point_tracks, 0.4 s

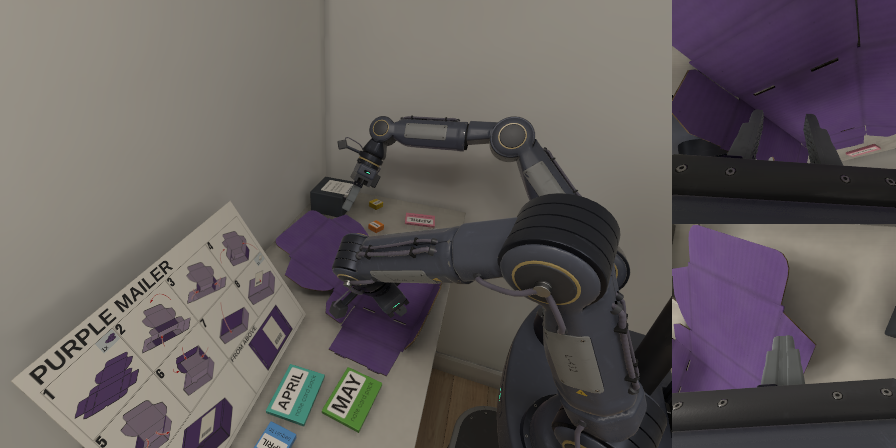R 31 -50 1040, -44 88 16, -4 -19 98, 0. L 124 165 801, 40 48 78, -50 -60 62, 42. Base. Camera 628, 0 -84 -54
0: (365.9, 165.5, 1.021)
1: (346.6, 205.4, 1.030)
2: (346.0, 204.3, 1.049)
10: (375.1, 280.3, 0.707)
11: (384.5, 290.0, 0.820)
12: (401.8, 311.3, 0.781)
base: (0.000, 0.000, 0.000)

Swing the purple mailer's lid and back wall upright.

0: (350.9, 172.6, 1.066)
1: (328.6, 208.6, 1.063)
2: (330.2, 209.3, 1.082)
10: (374.1, 311.7, 0.674)
11: (377.8, 305.3, 0.795)
12: (404.7, 318.1, 0.768)
